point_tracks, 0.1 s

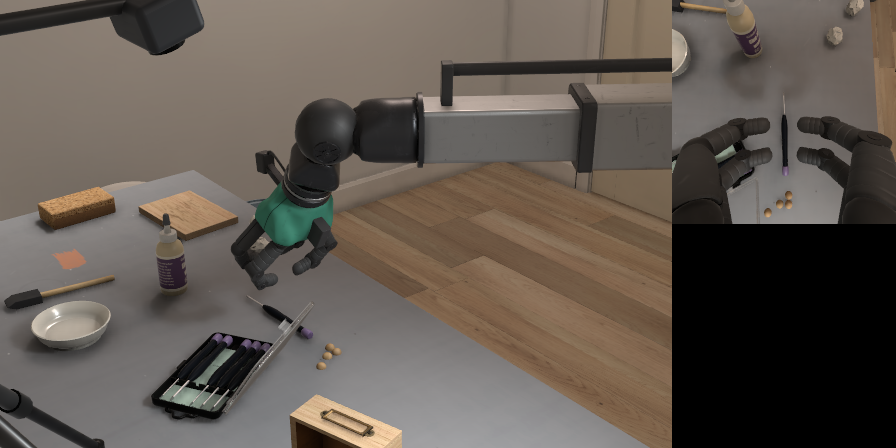R -78 58 1222, -28 65 71, 77 -29 57, 26, tips 18 -21 131, 18 21 130, -18 21 130, -18 -21 131. Camera 640, -3 -91 -42
0: (297.9, 206.0, 1.137)
1: (259.7, 273.3, 1.208)
2: (288.3, 262.0, 1.235)
3: (0.018, -0.021, 0.131)
4: (0.018, 0.021, 0.130)
5: (-0.018, 0.021, 0.130)
6: (-0.018, -0.021, 0.131)

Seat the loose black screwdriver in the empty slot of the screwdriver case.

0: (299.8, 226.7, 1.147)
1: (260.9, 291.1, 1.219)
2: (289.3, 279.4, 1.246)
6: (-0.018, -0.021, 0.130)
